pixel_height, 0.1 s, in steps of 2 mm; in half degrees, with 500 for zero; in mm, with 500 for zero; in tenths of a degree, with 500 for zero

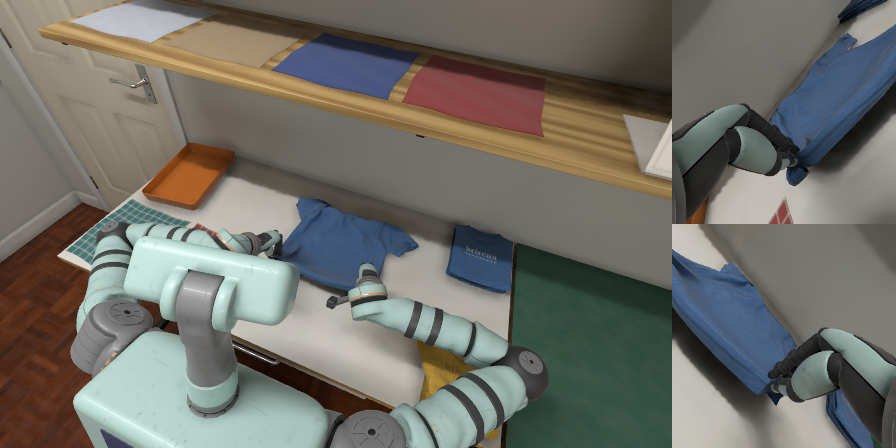R 108 746 477, 4 97 24, 18 -24 95, 0, tips 10 33 104, 18 41 105, 3 43 106. L -123 748 571, 14 97 20, -54 24 -80, 0, tips 11 -34 104, 18 -42 106, 4 -39 105. Base. Camera 1641, 4 74 67, 100 -5 0

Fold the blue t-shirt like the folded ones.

R360292439493500502500t509538476i496474483m501485490 L274260439494500504500t508462475i496528483m501513491 B500500500
